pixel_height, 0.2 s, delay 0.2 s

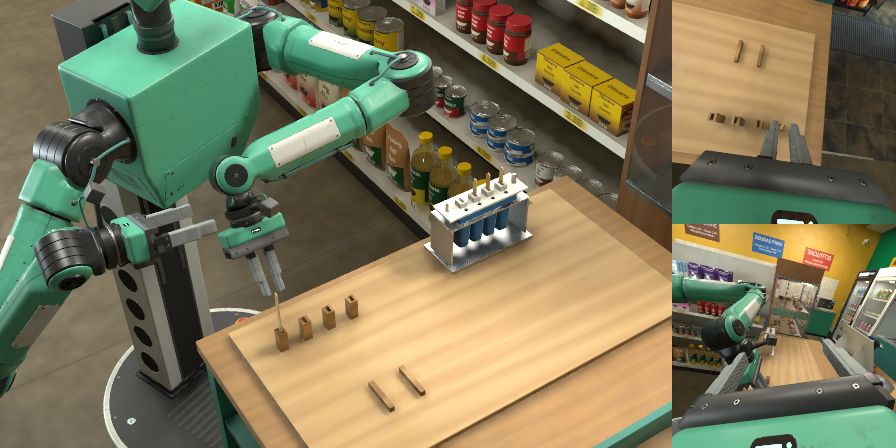R -271 940 1138, 88 7 47, 46 -38 -80, 110. L -176 1158 1208, 28 83 -48, -86 -1 -51, 16. Base. Camera 1316, -4 64 76, 100 5 0

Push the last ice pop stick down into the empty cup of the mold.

R195219376500500500500 L275296140500500500500 B500500500
